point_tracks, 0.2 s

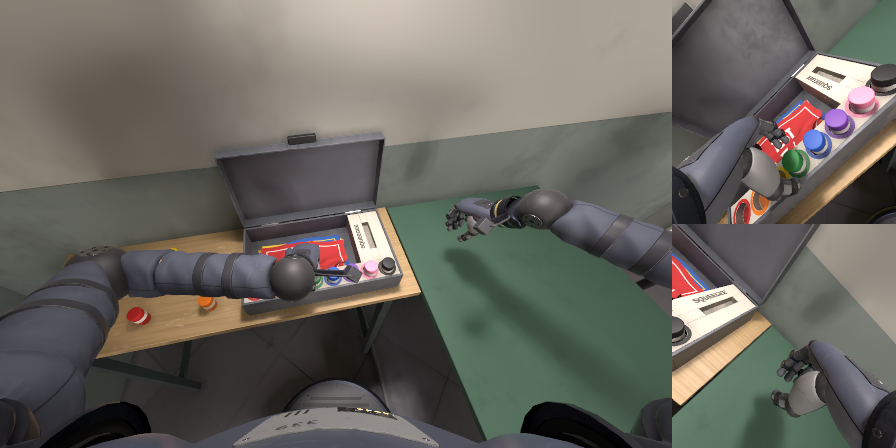R 318 21 654, 0 61 79, -36 -74 57, 20, tips 15 29 124, 21 65 125, 4 64 125, -13 65 121, -28 66 109. L -58 125 621, 0 62 79, 2 79 -62, 54, tips 15 -12 125, 24 -81 126, 7 -81 125, -10 -40 66, -22 -40 59. Base. Head 0 52. Camera 676, 0 -62 -79
0: (476.4, 199.4, 0.560)
1: (460.9, 236.8, 0.643)
2: (451.2, 225.2, 0.666)
3: (0.015, 0.029, 0.124)
4: (0.021, 0.065, 0.125)
5: (0.004, 0.064, 0.125)
6: (-0.013, 0.065, 0.121)
7: (-0.028, 0.066, 0.109)
10: (307.8, 247.2, 0.527)
11: (311.3, 287.0, 0.599)
12: (312.5, 260.1, 0.644)
13: (0.015, -0.012, 0.125)
14: (0.024, -0.081, 0.126)
15: (0.007, -0.081, 0.125)
16: (-0.010, -0.040, 0.066)
17: (-0.022, -0.040, 0.059)
base: (0.000, 0.000, 0.000)
head: (0.000, 0.907)

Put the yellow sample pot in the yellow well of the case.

0: (476.4, 199.4, 0.560)
1: (461.0, 236.8, 0.643)
2: (451.1, 225.2, 0.666)
5: (0.004, 0.065, 0.125)
10: (300.6, 242.2, 0.514)
11: (304.9, 283.7, 0.586)
12: (306.5, 256.3, 0.631)
17: (-0.021, -0.039, 0.060)
head: (-0.003, 0.907)
